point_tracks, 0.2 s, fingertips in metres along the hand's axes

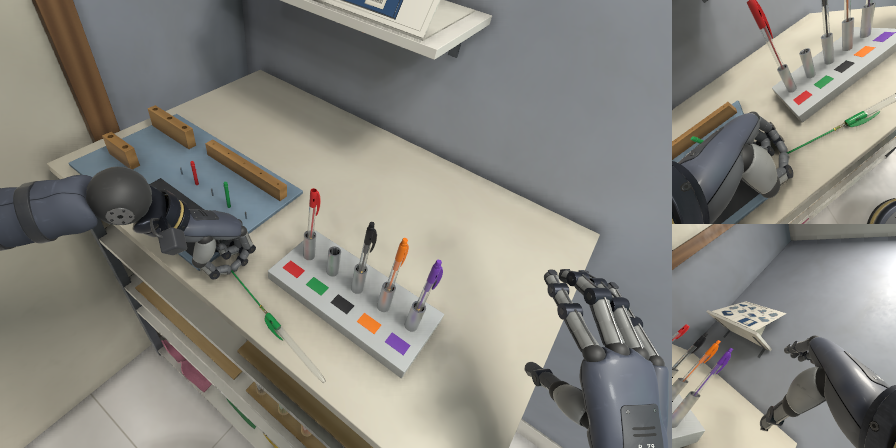R 227 112 432, -10 -37 92, 4 -93 -37, 96, tips 15 -12 123, 21 106 124, 4 106 125, -13 107 122, -28 104 102. L -171 79 667, 6 79 61, -76 44 -49, 0, tips 17 -38 106, 19 -51 108, 7 -44 67, -10 -42 60, -21 -41 54. Base. Camera 553, 8 -68 -72
0: (632.9, 418.4, 0.322)
1: (533.5, 369.7, 0.454)
2: (558.9, 279.7, 0.411)
3 thumb: (0.015, -0.012, 0.123)
4 index: (0.021, 0.106, 0.124)
5 middle: (0.004, 0.106, 0.125)
6 ring: (-0.013, 0.107, 0.122)
7 little: (-0.028, 0.104, 0.102)
10: (214.0, 212.5, 0.594)
11: (226.4, 273.6, 0.662)
12: (237.0, 267.6, 0.672)
13 thumb: (0.017, -0.038, 0.106)
14 index: (0.019, -0.051, 0.108)
15 middle: (0.007, -0.044, 0.067)
16 ring: (-0.010, -0.042, 0.060)
17 little: (-0.021, -0.041, 0.054)
base: (0.000, 0.000, 0.000)

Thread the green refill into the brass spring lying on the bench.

10: (213.4, 212.8, 0.594)
11: (226.1, 274.4, 0.662)
12: (236.9, 268.3, 0.671)
13 thumb: (0.017, -0.039, 0.105)
14 index: (0.019, -0.049, 0.107)
16 ring: (-0.010, -0.042, 0.059)
